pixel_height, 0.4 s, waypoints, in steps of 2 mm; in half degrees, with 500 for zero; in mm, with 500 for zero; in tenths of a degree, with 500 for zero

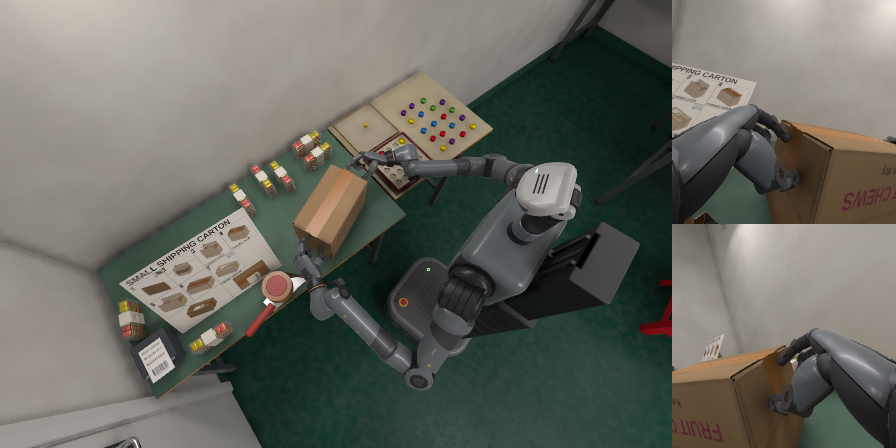R 44 1025 648, -69 42 -59, -72 -46 52, 28, tips 16 16 124, 26 77 125, 6 44 75, -13 40 67. L -107 1028 367, 15 43 89, 81 46 -36, 27, tips 15 -16 123, 26 -76 125, 6 -43 75, -13 -40 67. Base. Camera 1968, -2 92 40, 100 2 0

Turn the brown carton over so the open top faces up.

R352170484485498472499t502500500i500498500m500500500r500500500 L312239482484499473500t503500501i500499500m500499501r500500500 B500500500
